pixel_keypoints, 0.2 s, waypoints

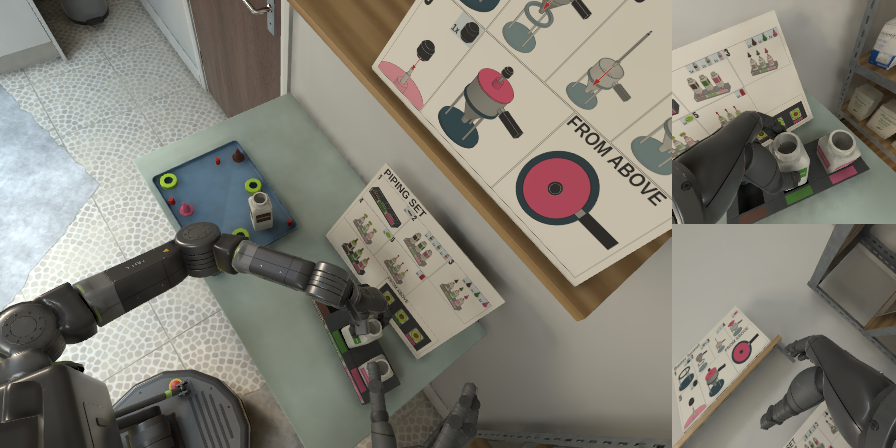R 104 195 496, 22 -91 35, 96 15 -22, 96, tips 15 -12 123, 21 106 124, 4 106 125, -13 107 122, -28 104 102. L 75 238 927, -4 75 66, -87 30 -39, 49, tips 15 -13 124, 24 -77 125, 6 -77 126, -10 -43 55, -22 -42 51. Base. Camera 1067, 13 -44 -89

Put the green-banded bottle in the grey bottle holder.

R567881500 L528601512518658514538645505t500487498i500506499m501506499r500501500l500500500 B500500500
